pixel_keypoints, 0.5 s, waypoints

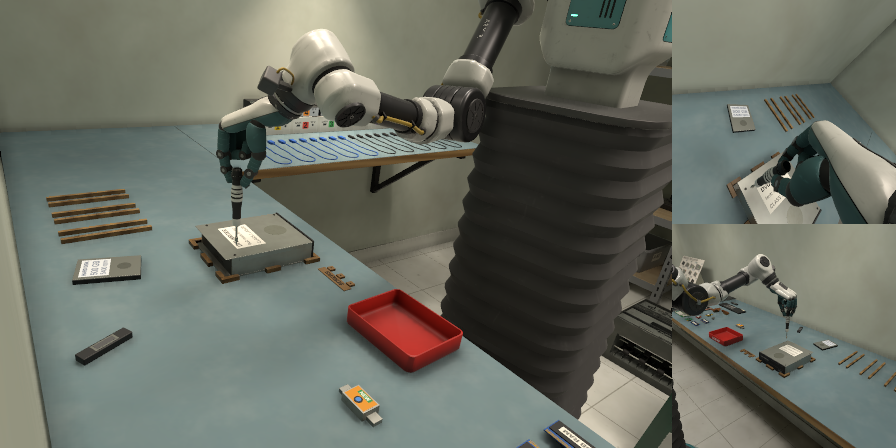R -155 -74 762, -18 91 37, -90 -31 32, 4, tips 15 34 124, 16 62 125, 6 44 66, -9 40 59, -20 38 54. Base. Camera 1226, 9 -91 -40

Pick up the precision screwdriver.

R410320491405435496400428504t501512496i501489497m500500500r500500500l501500500 B500500500
